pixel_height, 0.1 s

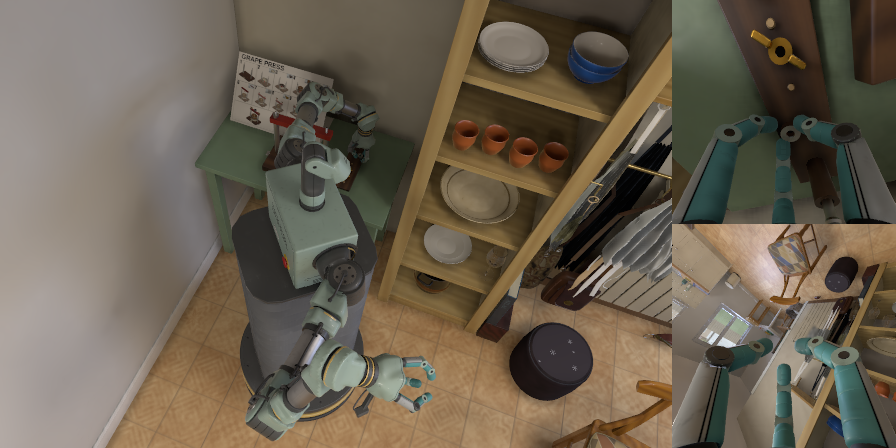R 250 1091 314, 83 56 1, -9 11 99, 30, tips 0 -23 147, 20 11 147, -20 11 147. L 208 1686 1448, 0 100 0, -99 0 16, 23, tips 0 21 147, 15 -9 146, -18 -11 147. Base. Camera 1713, 5 84 55, 100 -6 0

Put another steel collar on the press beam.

R422384622500500500501t500500500i500501500m500501500 L360154035500500500480t500494497i494504496m510507495 B500500500
